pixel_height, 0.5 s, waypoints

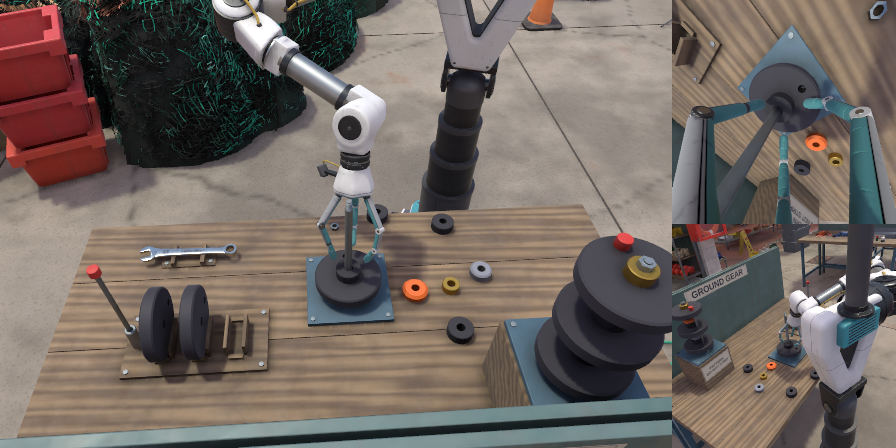R 24 858 723, -3 95 -31, 92 15 36, 68, tips 0 -40 199, 35 20 200, -35 20 199. Base. Camera 971, -1 73 68, 100 1 0

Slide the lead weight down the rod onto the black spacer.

R426245100525553491494t500502500i498499500m503498500 B500500500
